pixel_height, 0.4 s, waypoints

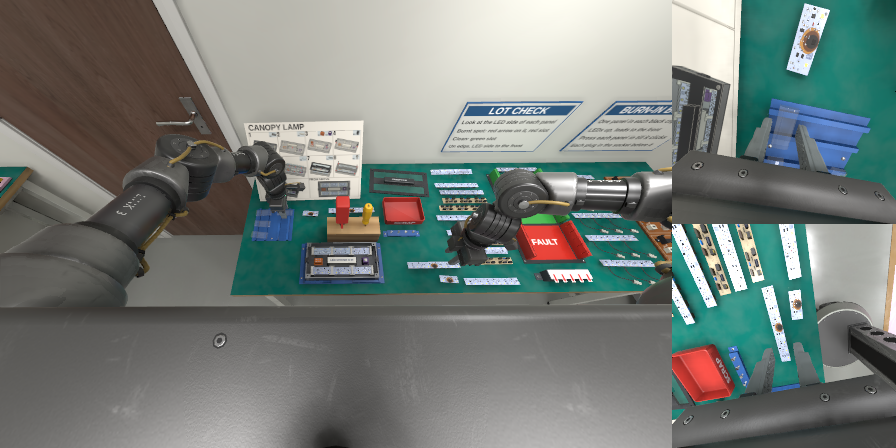R 349 641 241, 0 100 0, 1 0 -100, 27. L -205 757 474, 0 100 0, -1 0 -100, 34. Base. Camera 782, 0 88 48, 100 0 0

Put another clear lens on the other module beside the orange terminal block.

R451255142 L284210023500500500500 B500500500
